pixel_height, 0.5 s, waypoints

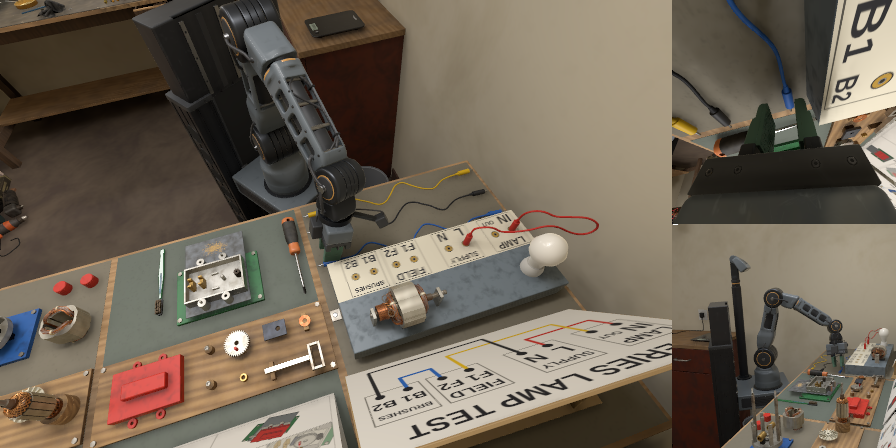R -60 600 352, -18 96 -20, 28 -14 -95, 28. Base. Camera 643, -6 82 57, 100 8 0

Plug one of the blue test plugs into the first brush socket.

R326252038503500501496 B500500500
